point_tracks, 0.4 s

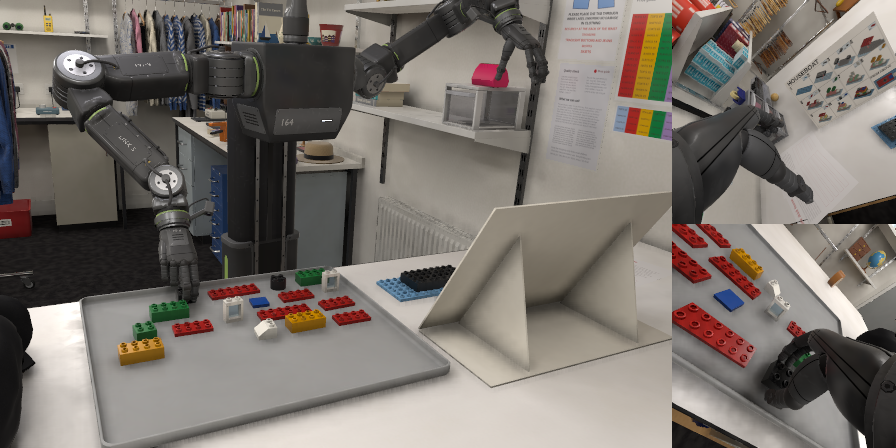R -278 124 1076, -5 95 29, 41 29 -87, 42, tips 13 12 104, 20 67 105, 5 67 105, -8 34 56, -17 33 50. L 401 -324 1282, -5 96 29, -59 -26 76, 81, tips 13 10 103, 18 -89 104, 3 -89 105, -11 -90 102, -24 -88 86. Base. Camera 471, 5 -95 -29
0: (184.0, 228.2, 1.041)
1: (182.8, 283.4, 1.103)
2: (188.9, 296.2, 1.050)
3: (0.013, 0.012, 0.104)
4: (0.020, 0.067, 0.105)
5: (0.005, 0.067, 0.105)
6: (-0.008, 0.034, 0.056)
7: (-0.017, 0.033, 0.050)
10: (523.6, 19.4, 1.247)
11: (497.5, 75.2, 1.320)
12: (535.3, 78.4, 1.244)
13: (0.013, 0.010, 0.103)
14: (0.018, -0.089, 0.104)
15: (0.003, -0.089, 0.105)
16: (-0.011, -0.090, 0.102)
17: (-0.024, -0.088, 0.086)
base: (0.000, 0.000, 0.000)

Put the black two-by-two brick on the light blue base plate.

0: (184.1, 228.3, 1.041)
1: (183.5, 284.6, 1.098)
2: (188.5, 295.1, 1.054)
3: (0.013, 0.018, 0.104)
4: (0.020, 0.061, 0.105)
5: (0.005, 0.060, 0.105)
6: (-0.009, 0.034, 0.056)
10: (523.7, 19.5, 1.247)
11: (497.6, 75.2, 1.320)
12: (535.3, 78.4, 1.243)
